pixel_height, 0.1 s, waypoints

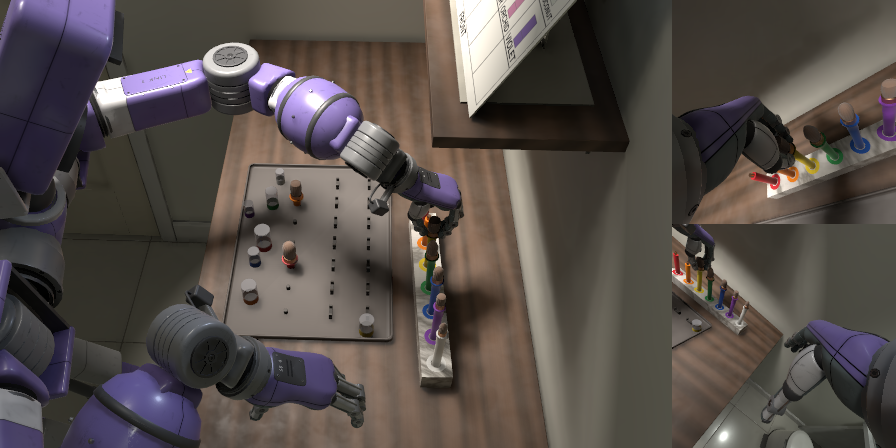R -46 792 375, 0 100 0, 99 0 13, 96, tips 15 -12 123, 21 106 124, 4 106 125, -13 107 122. L 159 916 756, 6 100 5, -99 6 -9, 14, tips 14 -29 124, 23 -57 125, 6 -58 125, -10 -42 60. Base. Camera 1055, -1 77 64, 100 1 0

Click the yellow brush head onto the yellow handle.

R306405262500500500500 L433230133501500502499t500501500r500500499 B500500500
